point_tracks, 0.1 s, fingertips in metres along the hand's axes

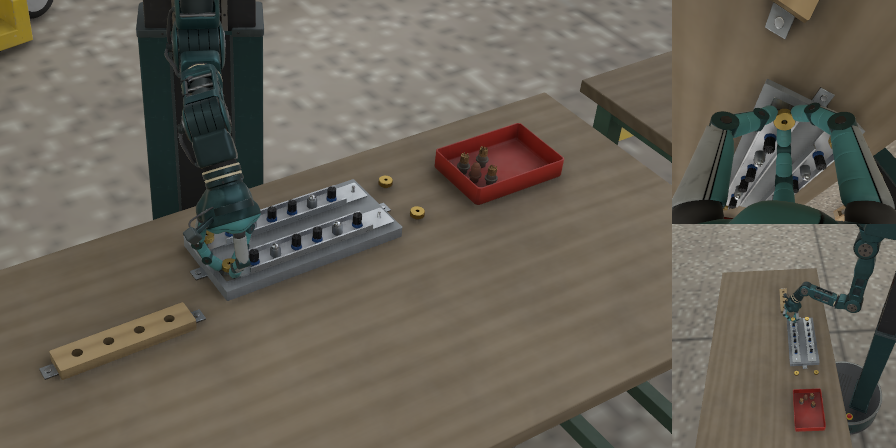R -171 63 1808, -3 77 63, -48 -57 67, 19, tips 0 -17 152, 16 9 151, -16 9 152. Base. Camera 1229, 4 -78 -63
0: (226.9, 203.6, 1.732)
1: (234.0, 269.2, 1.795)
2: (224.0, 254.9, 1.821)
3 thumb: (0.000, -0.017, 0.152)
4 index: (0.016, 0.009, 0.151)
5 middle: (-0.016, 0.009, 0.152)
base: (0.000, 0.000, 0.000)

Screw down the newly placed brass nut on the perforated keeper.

0: (227.4, 203.4, 1.732)
1: (234.7, 269.2, 1.795)
2: (223.1, 255.0, 1.821)
3 thumb: (0.000, -0.018, 0.152)
4 index: (0.017, 0.009, 0.151)
5 middle: (-0.017, 0.009, 0.152)
